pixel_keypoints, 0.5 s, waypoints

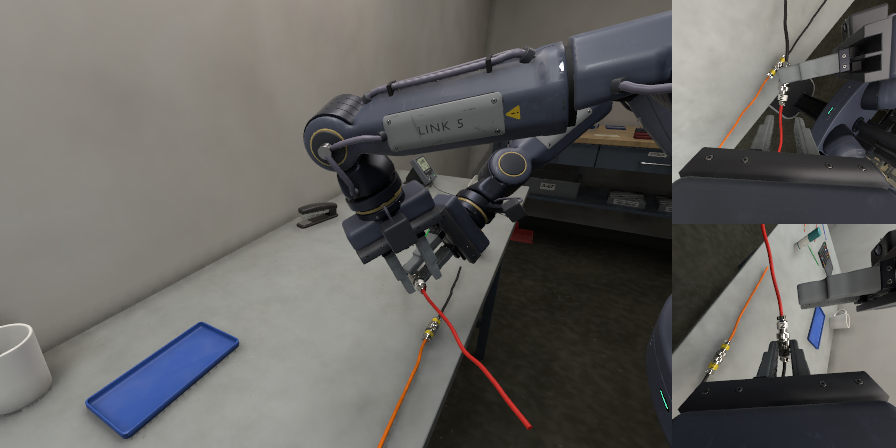R 127 76 560, -68 72 -15, -64 -68 -35, 17. L 115 71 486, 49 77 40, 86 -50 -8, 30. Camera 1275, -2 -92 -40

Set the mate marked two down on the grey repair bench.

R588499467567610491551600519 L556488244594626280552644267
